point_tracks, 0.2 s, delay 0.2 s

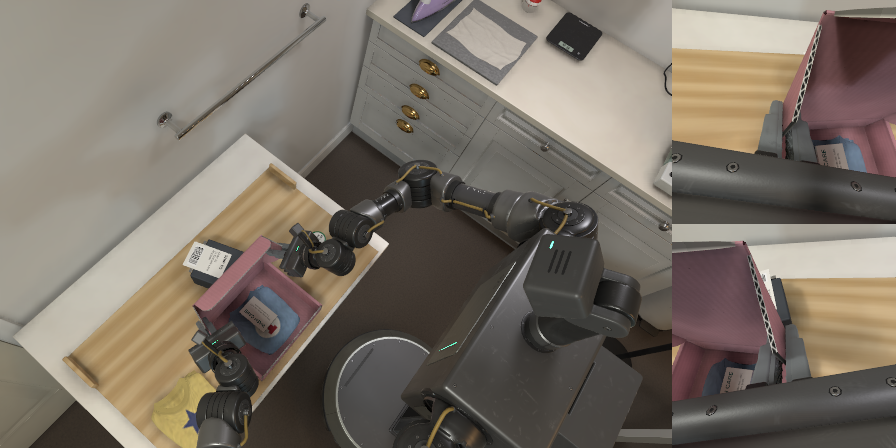R -168 67 1177, -81 -6 59, 37 -83 42, 6. L -318 242 1081, -55 -35 76, 79 -51 34, 6. Base. Camera 2136, 11 -41 -91
0: (306.1, 253.2, 1.107)
1: (268.8, 253.0, 1.172)
2: (273.0, 244.5, 1.183)
10: (220.7, 352.1, 0.990)
11: (207.5, 320.5, 1.085)
12: (198.0, 326.8, 1.077)
base: (0.000, 0.000, 0.000)

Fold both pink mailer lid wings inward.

0: (295.2, 268.6, 1.087)
1: (264.2, 256.3, 1.167)
2: (271.9, 249.3, 1.177)
10: (237.1, 336.2, 1.009)
11: (211.0, 314.9, 1.092)
12: (203.8, 324.4, 1.081)
